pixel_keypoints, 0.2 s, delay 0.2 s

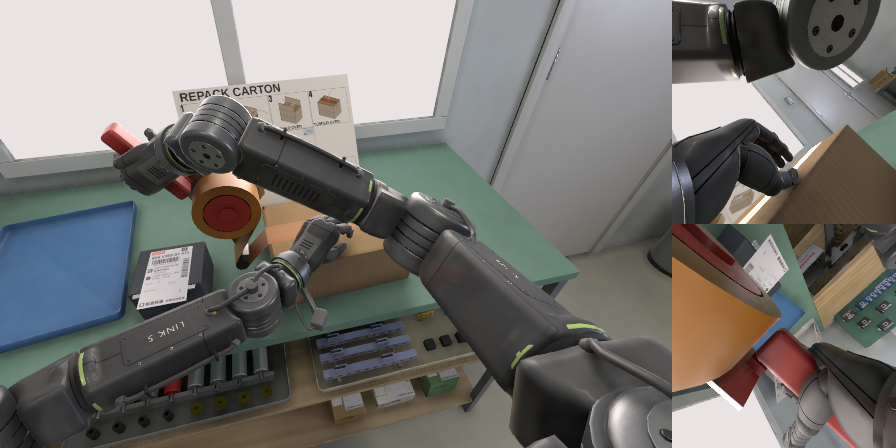R -296 -96 510, -57 -40 72, -66 75 -10, 10, tips -15 2 99, 19 25 66, 5 25 66, -7 22 65, -16 26 66. L 14 29 579, 45 3 89, -34 93 14, 10, tips 14 -30 103, 18 -52 105, 3 -53 105, -11 -53 102, -23 -55 92. Base. Head -26 41. Camera 1346, 0 -75 -66

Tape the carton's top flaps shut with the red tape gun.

R307467518308424526300444535t500501500i500500497m500501496r500500494l503499494 L472529517500549518512503511t492530502i500500500m500500500r500500500l501500500 B500500500
